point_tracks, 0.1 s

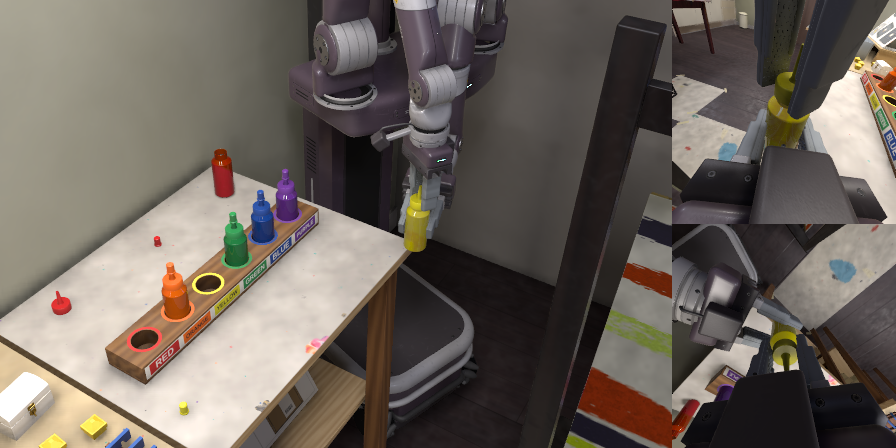R 158 -49 1418, 0 80 61, 40 55 -73, 32. L 150 5 1455, -31 77 -55, -95 -20 25, 42. Base. Camera 997, 0 -79 -62
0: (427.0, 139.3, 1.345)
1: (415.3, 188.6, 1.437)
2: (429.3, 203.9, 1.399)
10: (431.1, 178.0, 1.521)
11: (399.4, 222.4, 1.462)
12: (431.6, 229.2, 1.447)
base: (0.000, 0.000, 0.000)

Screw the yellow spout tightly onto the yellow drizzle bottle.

0: (427.4, 140.7, 1.342)
1: (422.4, 194.1, 1.423)
2: (422.9, 200.6, 1.407)
10: (431.0, 178.2, 1.522)
11: (400.8, 222.7, 1.462)
12: (430.0, 228.6, 1.448)
